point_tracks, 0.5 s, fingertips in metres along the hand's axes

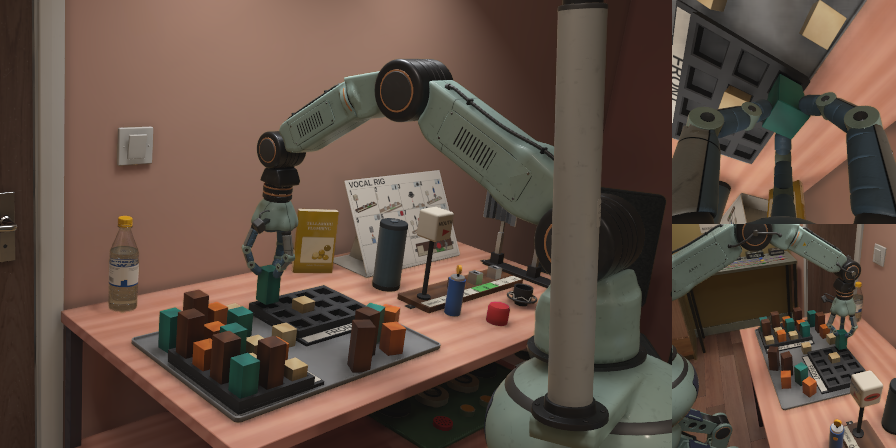R -135 92 1560, -11 95 28, -68 -27 68, 32, tips 0 -21 145, 23 11 146, -22 11 146. Base. Camera 646, 11 -95 -28
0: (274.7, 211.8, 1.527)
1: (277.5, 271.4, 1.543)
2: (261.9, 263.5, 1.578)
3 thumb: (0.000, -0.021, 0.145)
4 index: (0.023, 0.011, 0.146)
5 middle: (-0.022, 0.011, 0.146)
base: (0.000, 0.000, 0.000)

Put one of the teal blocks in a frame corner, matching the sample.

0: (274.6, 216.9, 1.530)
1: (274.9, 275.1, 1.551)
2: (263.9, 269.3, 1.577)
3 thumb: (0.000, -0.014, 0.142)
4 index: (0.007, 0.005, 0.139)
5 middle: (-0.005, 0.005, 0.138)
